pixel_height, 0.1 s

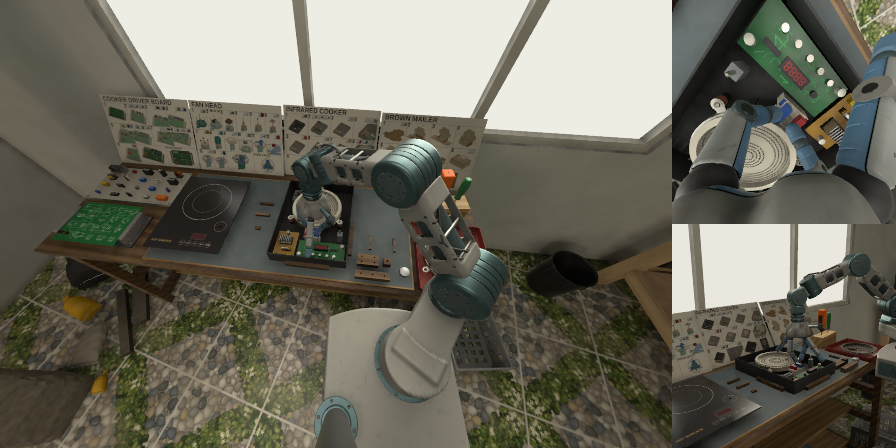R -74 668 455, -1 100 -6, -99 -1 13, 15, tips 0 -17 158, 124 0 138, 0 17 157, -124 0 138. Base. Head 3 55. Camera 762, 0 82 57, 100 0 0

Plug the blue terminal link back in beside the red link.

R314226093500500500492t500505500i500500500m500495500r500500500 E500499
